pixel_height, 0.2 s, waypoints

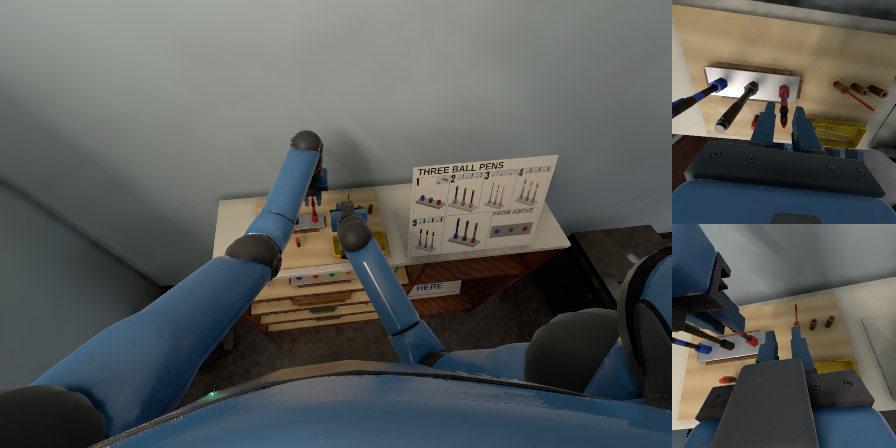R 24 709 491, -9 61 79, 99 0 12, 22. L -71 723 530, 0 100 0, 100 0 4, 26. Base. Camera 859, 0 85 52, 100 0 0

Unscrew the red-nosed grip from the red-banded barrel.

R343207150 L312200136500500500500 B500500500
